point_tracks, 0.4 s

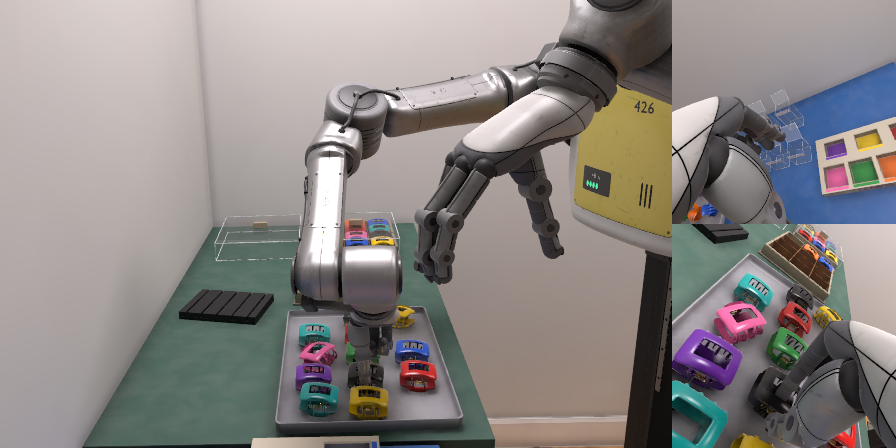R 46 230 1040, 2 96 30, 10 -30 95, 6, tips 16 35 134, 17 67 135, 7 47 80, -11 43 72. L 138 24 597, 2 96 29, 94 -12 32, 104, tips 9 10 133, 25 -112 135, 7 -113 135, -11 -113 131. Base. Camera 566, -2 -96 -29
0: (363.9, 299.8, 1.004)
1: (364.1, 375.3, 1.027)
2: (365.0, 366.8, 1.052)
3: (0.016, 0.035, 0.134)
4: (0.017, 0.067, 0.135)
5: (0.007, 0.047, 0.080)
6: (-0.011, 0.043, 0.072)
10: (495.7, 115.4, 0.562)
11: (547.4, 241.2, 0.617)
12: (427.5, 260.1, 0.577)
13: (0.009, 0.010, 0.133)
14: (0.025, -0.112, 0.135)
15: (0.007, -0.113, 0.135)
16: (-0.011, -0.113, 0.131)
base: (0.000, 0.000, 0.000)

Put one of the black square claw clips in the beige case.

0: (364.1, 300.2, 1.005)
1: (364.2, 375.0, 1.030)
2: (365.0, 368.0, 1.050)
3: (0.017, 0.039, 0.134)
4: (0.018, 0.062, 0.135)
10: (495.8, 115.1, 0.562)
11: (547.5, 240.9, 0.618)
12: (427.6, 259.7, 0.578)
